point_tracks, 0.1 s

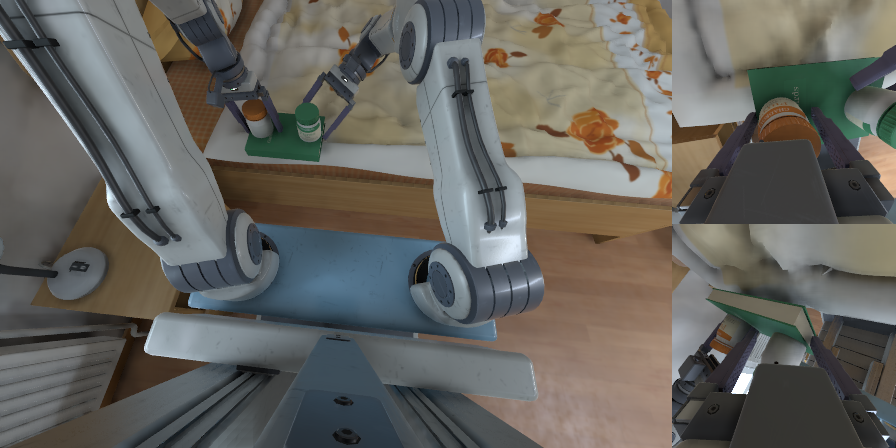R -60 -270 602, -65 71 28, 76 63 16, 80. L -195 -259 600, 15 37 92, 98 4 -18, 80. Camera 590, 0 -36 -93
0: (341.8, 83.0, 0.568)
1: (297.9, 109.2, 0.595)
2: (326.7, 135.3, 0.610)
10: (237.5, 84.6, 0.490)
11: (279.8, 125.7, 0.591)
12: (245.3, 127.2, 0.609)

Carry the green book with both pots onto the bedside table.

0: (316.0, 91.7, 0.556)
1: (271.2, 115.4, 0.582)
2: (299.8, 143.5, 0.598)
10: (209.5, 92.7, 0.481)
11: (257.7, 133.5, 0.580)
12: (223.8, 134.6, 0.600)
